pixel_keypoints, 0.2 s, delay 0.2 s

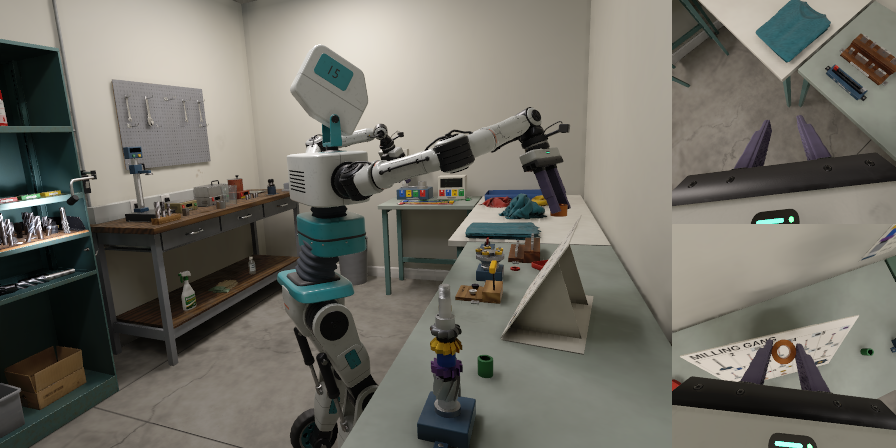R 613 -46 1204, 29 95 -14, -80 16 -57, 41. L 320 -208 2076, 46 80 39, 50 13 -85, 48. Base. Camera 1325, -7 -98 -19

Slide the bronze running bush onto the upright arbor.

R706413501726471498716475503 L556400500571433500562432500 B505500354
